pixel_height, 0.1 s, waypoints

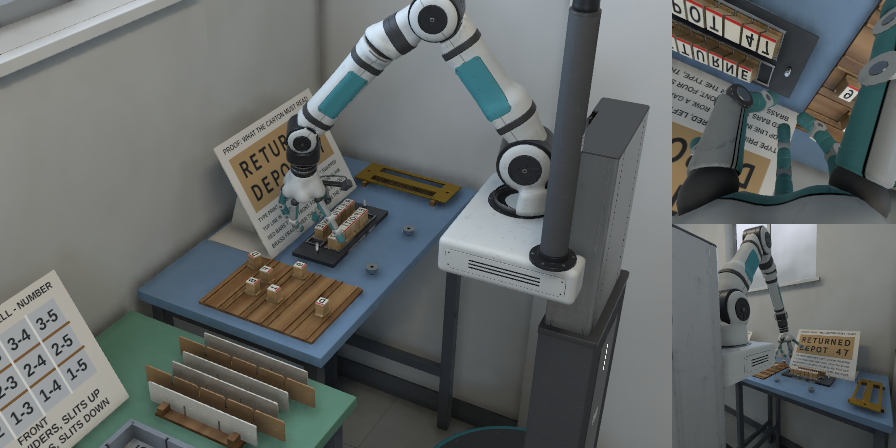R -83 1107 1867, -1 98 19, -89 8 -45, 34, tips 0 -25 147, 113 -37 129, 15 20 147, -15 21 147, -111 -36 131. Base. Camera 1220, 0 51 86, 100 1 0

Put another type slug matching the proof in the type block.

R284237112500449500501t500500500i500500500m500500500r499501501l497499497 B500499500
